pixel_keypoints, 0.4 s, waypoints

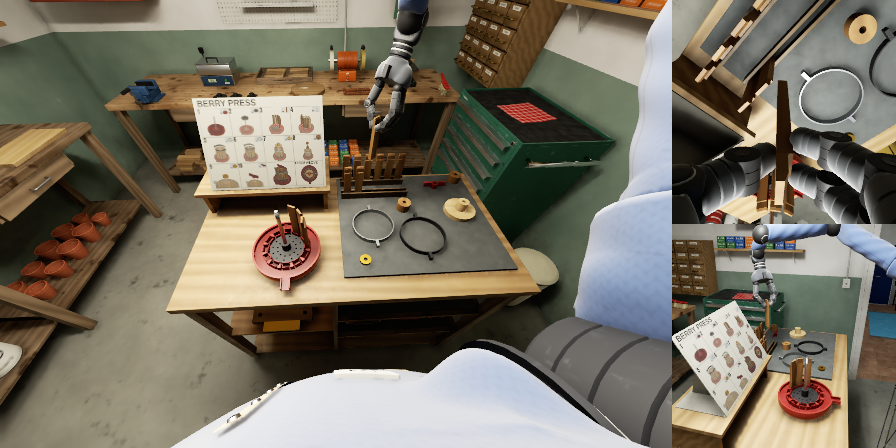R 134 -322 722, -25 81 53, 70 53 -48, 7, tips 0 -16 176, 15 14 178, -15 14 178. Base. Head -10 50. Camera 1539, 0 -64 -77

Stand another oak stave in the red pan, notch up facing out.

R528272446522343433528343447t500511496i500491496m500492497 B500501500 E503500
